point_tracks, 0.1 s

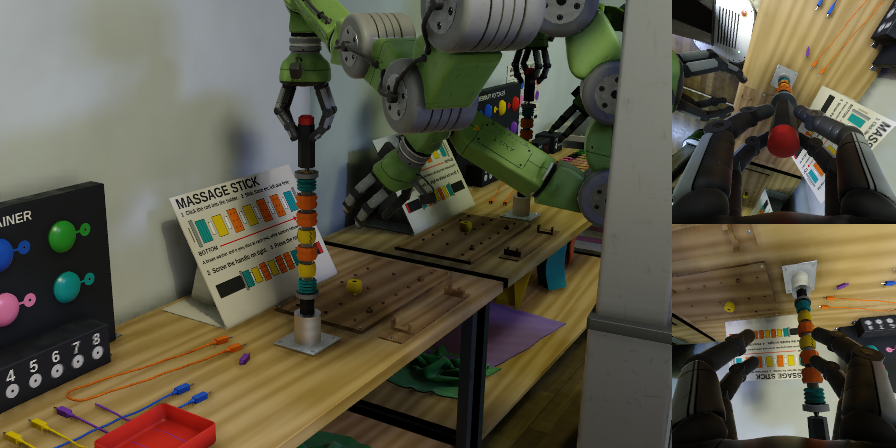R 62 -25 1544, -47 64 61, -66 21 -72, 62, tips 18 -40 147, 18 39 147, -18 39 147, -18 -39 147. L -57 -173 1536, 0 96 27, -98 -6 20, 21, tips 18 18 147, 18 -19 146, -18 -18 147, -18 19 146. Base. Camera 1414, 0 -96 -28
0: (400.2, 166.9, 1.471)
1: (380.9, 205.8, 1.574)
2: (353.6, 214.3, 1.515)
3: (0.018, -0.040, 0.147)
4: (0.018, 0.039, 0.147)
5: (-0.018, 0.039, 0.147)
6: (-0.018, -0.039, 0.147)
10: (304.5, 67.1, 1.504)
11: (294.6, 131.2, 1.541)
12: (315.5, 132.0, 1.532)
13: (0.018, 0.018, 0.147)
14: (0.018, -0.019, 0.146)
15: (-0.018, -0.018, 0.147)
16: (-0.018, 0.019, 0.146)
base: (0.000, 0.000, 0.000)

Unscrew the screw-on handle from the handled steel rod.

0: (400.2, 166.8, 1.471)
1: (381.0, 205.7, 1.574)
2: (353.4, 214.2, 1.514)
3: (0.018, -0.039, 0.147)
10: (305.0, 67.1, 1.504)
11: (297.2, 130.5, 1.548)
12: (313.5, 132.8, 1.524)
15: (-0.018, -0.019, 0.147)
16: (-0.018, 0.020, 0.146)
